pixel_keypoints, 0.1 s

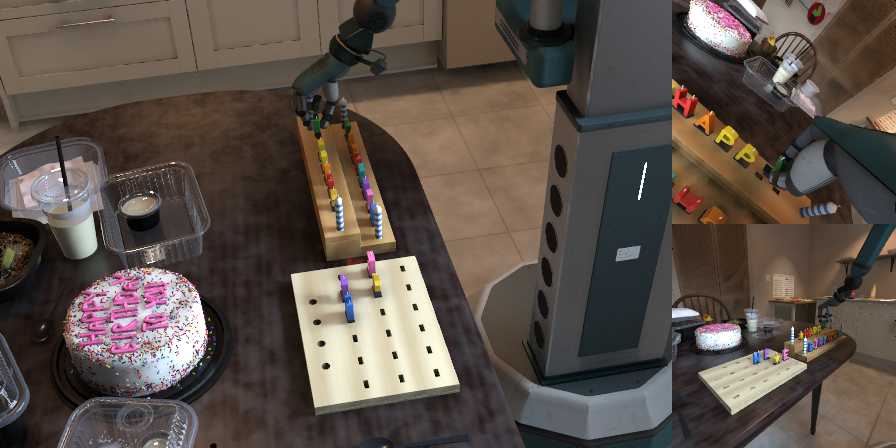R -36 -189 1676, 3 77 63, -99 12 -9, 0, tips 15 36 124, 16 58 126, 6 43 72. Base. Camera 1016, -6 -77 -63

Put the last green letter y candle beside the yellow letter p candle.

R477265499487348499474351498t500502500i500498499m500501500
